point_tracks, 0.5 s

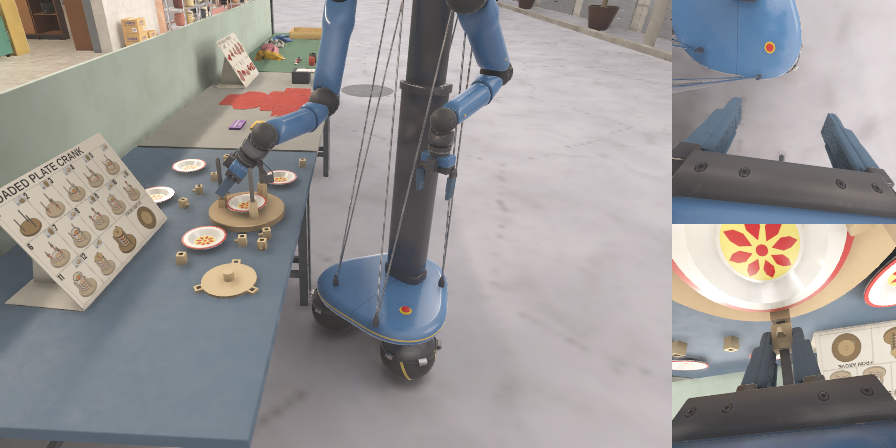R -343 -103 1372, -64 65 42, -6 50 -86, 22. L 308 -106 1426, -1 87 50, 73 35 -58, 94. Base. Camera 681, 1 -87 -50
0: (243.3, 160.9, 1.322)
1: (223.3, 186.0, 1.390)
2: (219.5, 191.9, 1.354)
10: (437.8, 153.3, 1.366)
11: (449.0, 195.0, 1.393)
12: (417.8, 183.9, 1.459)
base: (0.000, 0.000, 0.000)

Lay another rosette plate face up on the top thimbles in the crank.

0: (243.5, 162.9, 1.325)
1: (224.2, 186.8, 1.400)
2: (219.0, 194.9, 1.351)
10: (437.9, 153.3, 1.366)
11: (449.0, 195.0, 1.393)
12: (417.8, 183.9, 1.459)
